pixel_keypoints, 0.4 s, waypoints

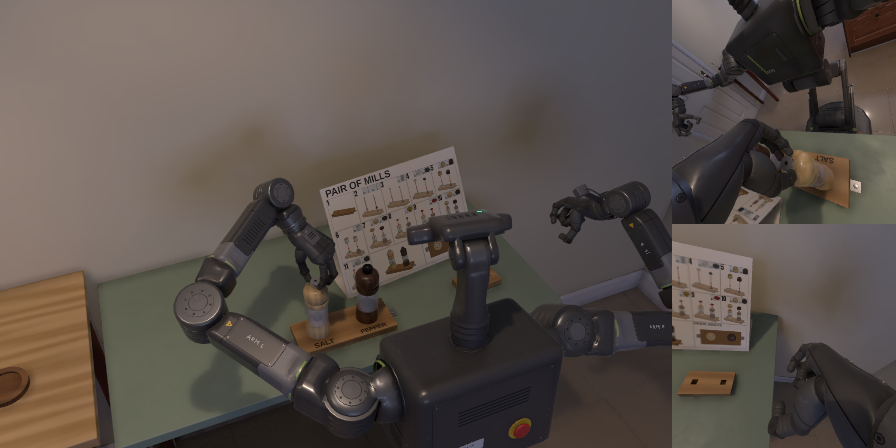R 556 20 1528, -37 74 56, -6 -62 78, 29, tips 16 17 107, 16 77 107, 6 43 74, -10 40 66, -21 40 59. L -48 129 1383, 2 78 63, -87 -29 39, 20, tips 14 -28 125, 24 -63 126, 5 -64 126, -10 -43 55, -22 -42 51. Base. Camera 1164, -2 -78 -63

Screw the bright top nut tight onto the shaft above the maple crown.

R745456500720519500714501500t500500500i500500500m500500499r500500500l500500500 L476523500468585491489579508t500503500i500493500m500496500r500502506l500502505 B499500500
